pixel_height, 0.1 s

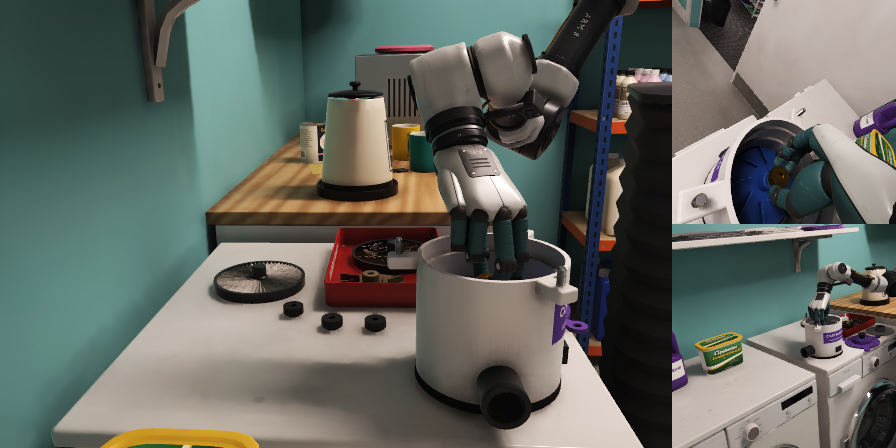R 158 234 583, 0 100 1, 23 1 -97, 21, tips 15 28 124, 24 63 126, 6 64 126, -10 40 60, -21 39 55. Base. Camera 354, -1 28 96, 100 3 0

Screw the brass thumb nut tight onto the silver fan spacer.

R490274121499561500485t503515496i498491497m500492497r500501497l500501498 B500500500
